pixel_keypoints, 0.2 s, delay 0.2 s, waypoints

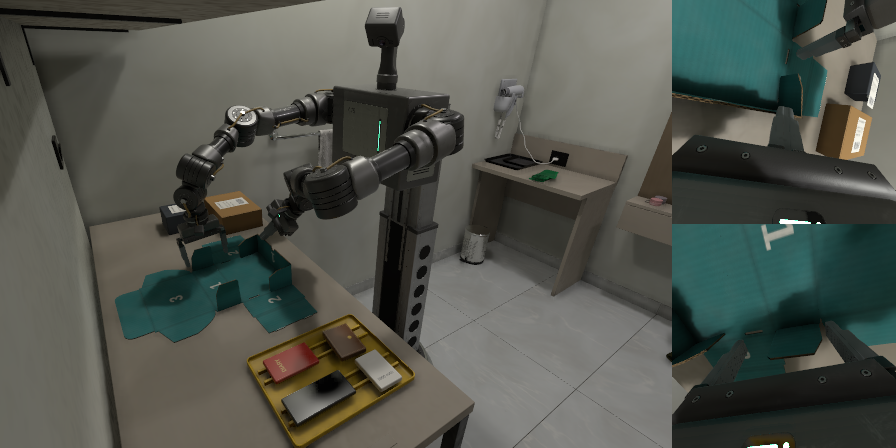R -404 99 1138, 5 88 48, -81 32 -49, 110. L -232 37 1179, -67 60 44, -47 -80 37, 0. Base. Camera 633, 2 -90 -43

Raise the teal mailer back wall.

R373477505401519505361539505 L450484500426512502429523499 B500500500
